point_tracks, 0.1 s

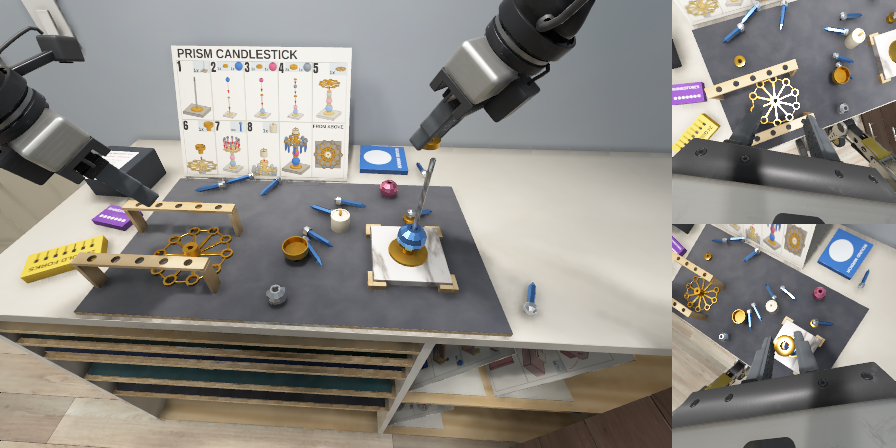R 122 -117 359, -33 36 87, 76 -45 47, 28. L -273 -49 370, 24 41 88, 82 39 -41, 58. Base. Head 3 44. Camera 411, 0 -72 -69
0: (510.4, 49.5, 0.254)
1: (417.3, 138.8, 0.348)
2: (439.5, 127.9, 0.371)
10: (18.7, 119.7, 0.264)
11: (146.5, 196.4, 0.354)
12: (116.2, 176.7, 0.386)
base: (0.000, 0.000, 0.000)
head: (0.058, 0.766)

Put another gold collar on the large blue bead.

0: (520.0, 61.5, 0.253)
1: (426.3, 147.6, 0.348)
2: (443.9, 137.7, 0.367)
10: (19.3, 119.4, 0.265)
11: (146.8, 196.1, 0.354)
12: (116.4, 176.5, 0.386)
